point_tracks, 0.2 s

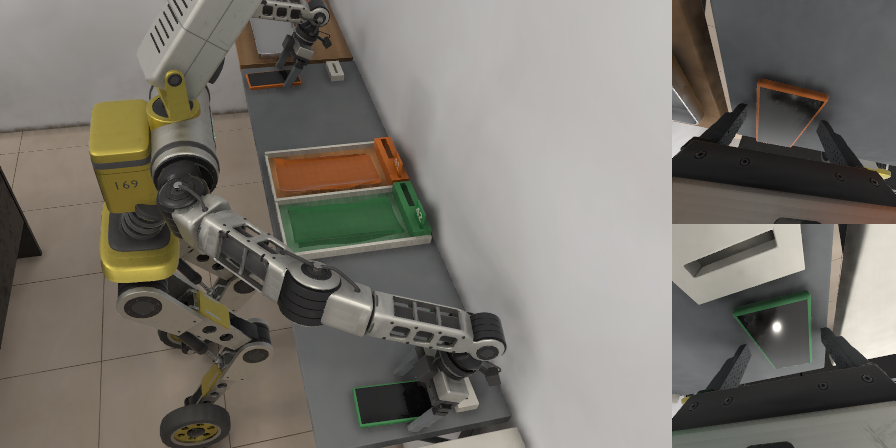R 131 313 1052, -51 64 58, 16 73 -67, 98. L -155 -448 1737, -50 68 54, 27 71 -64, 98. Base. Camera 1845, 6 -68 -73
0: (449.0, 363.0, 0.983)
1: (400.0, 367.1, 1.091)
2: (415.8, 427.6, 1.012)
10: (301.9, 38.8, 1.672)
11: (287.3, 84.0, 1.699)
12: (278.9, 62.3, 1.775)
base: (0.000, 0.000, 0.000)

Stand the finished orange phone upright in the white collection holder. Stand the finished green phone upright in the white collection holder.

0: (448.4, 363.7, 0.985)
1: (399.7, 367.9, 1.093)
2: (415.5, 428.3, 1.014)
10: (301.8, 39.9, 1.673)
11: (287.1, 84.9, 1.700)
12: (278.8, 63.1, 1.776)
